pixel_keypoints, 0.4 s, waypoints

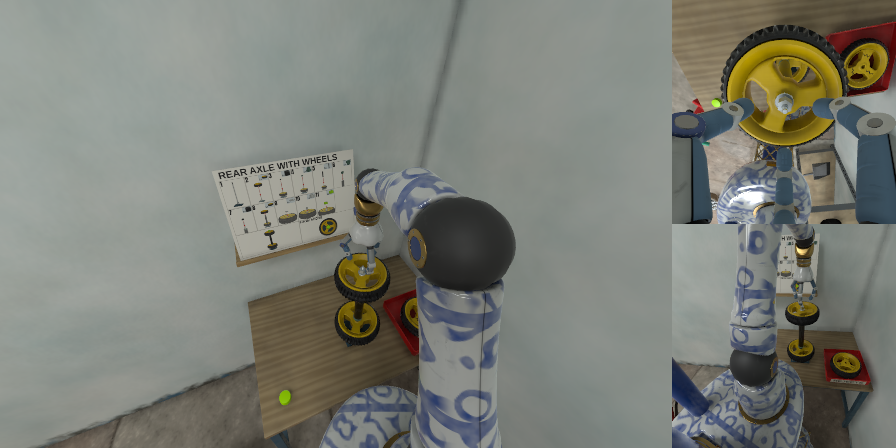R 82 105 707, 0 78 63, 95 19 -24, 65, tips 0 -41 146, 35 20 147, -35 21 147. Base. Camera 1573, 0 -78 -63

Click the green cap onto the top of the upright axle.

R515508429498559416530555457t500499500i502501500m498500500 B500500500
